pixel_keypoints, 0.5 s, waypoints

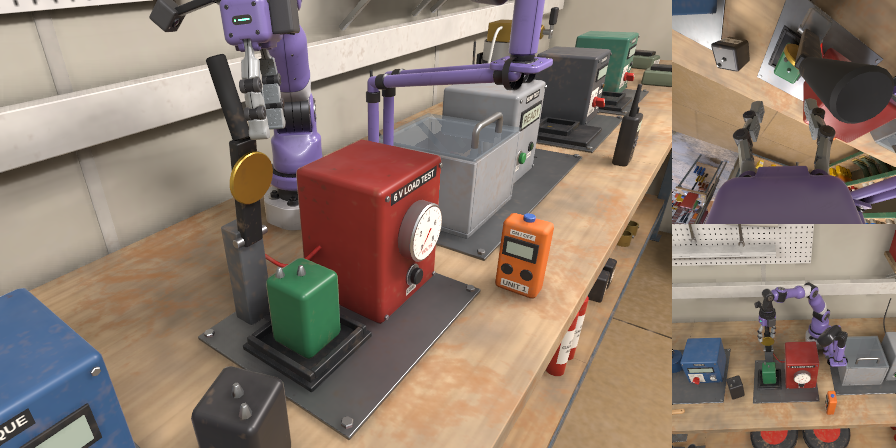R -72 -106 500, 10 93 34, 15 -35 92, 50. Camera 1287, -4 -88 -48

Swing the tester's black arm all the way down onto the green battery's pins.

R360135556372313558419295526
